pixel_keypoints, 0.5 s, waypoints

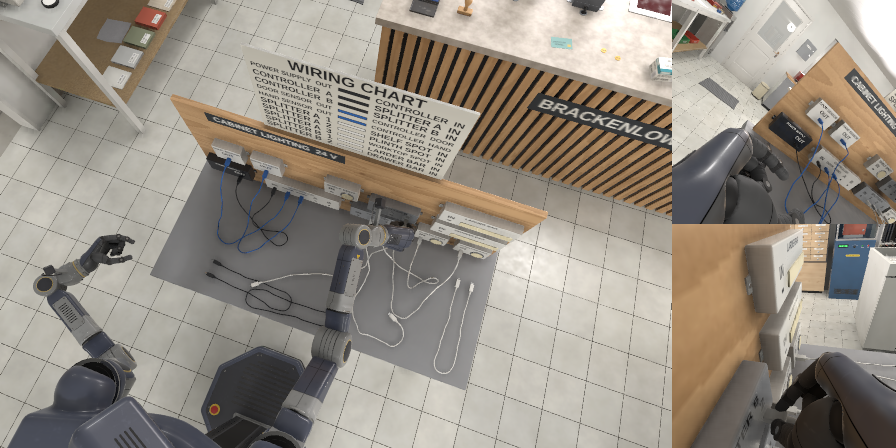R 214 2 1281, 25 -29 92, 92 38 -13, 0, tips 13 38 123, 16 59 126, 7 45 63, -10 43 56, -22 42 51. L -634 78 1258, 99 4 14, 1 95 -31, 19, tips 15 -23 124, 15 -71 125, 7 -43 74, -10 -40 66, -22 -39 59. Base. Camera 1402, 0 -31 -95

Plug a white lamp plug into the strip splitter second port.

R564520499563499499572503499t500499500i500502500m500500500r500500500l500500500 L252534501293547500296524503t500500500i500500500m500500500r500500500l500500499 B500500501
